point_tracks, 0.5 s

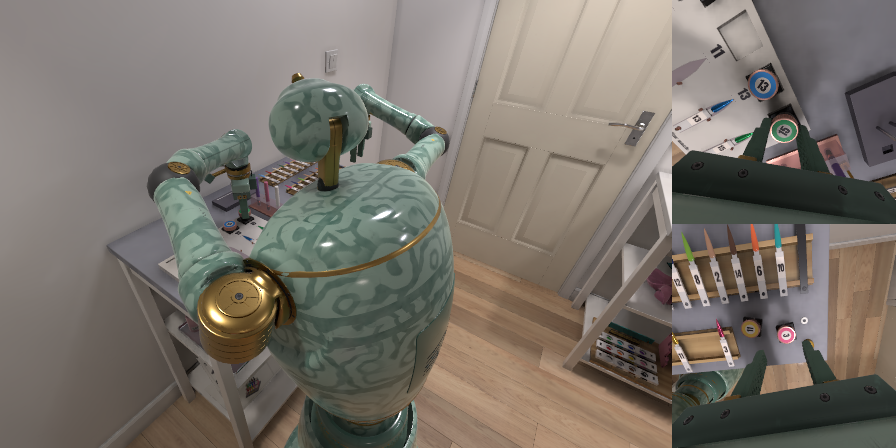R 77 -252 1228, -4 81 58, 48 -49 73, 50. L -279 -42 1013, -3 81 59, -27 -57 77, 36. Base. Camera 625, 3 -81 -59
0: (358.6, 123.1, 1.158)
1: (351.6, 158.4, 1.203)
2: (359.8, 151.9, 1.254)
10: (238.2, 174.4, 0.942)
11: (243.2, 204.6, 1.034)
12: (244.3, 214.5, 0.991)
base: (0.000, 0.000, 0.000)

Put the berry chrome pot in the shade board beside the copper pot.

0: (358.4, 130.9, 1.175)
1: (351.6, 165.3, 1.221)
2: (359.8, 158.5, 1.271)
10: (238.1, 174.4, 0.942)
11: (243.3, 205.8, 1.029)
12: (244.1, 213.2, 0.997)
